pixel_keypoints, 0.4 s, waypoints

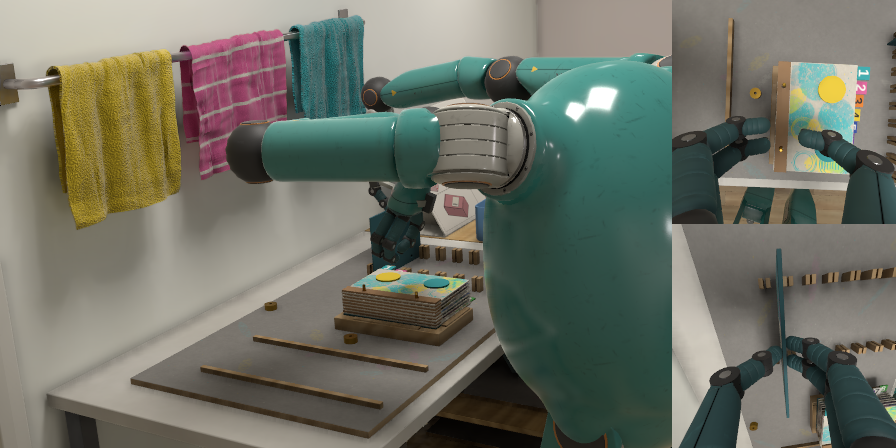R 119 -33 2057, 14 97 21, 81 1 -58, 2, tips 0 -10 146, 12 9 147, -12 9 147. L 99 54 1700, -22 88 42, 54 -24 80, 27, tips 0 23 130, 12 -21 131, -12 -21 131. Base. Camera 655, -7 -96 -26

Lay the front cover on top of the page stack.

R551368495554454492560454494t500518491i500486494m500486494 Lt500500500i500500500m500500500 B500500500
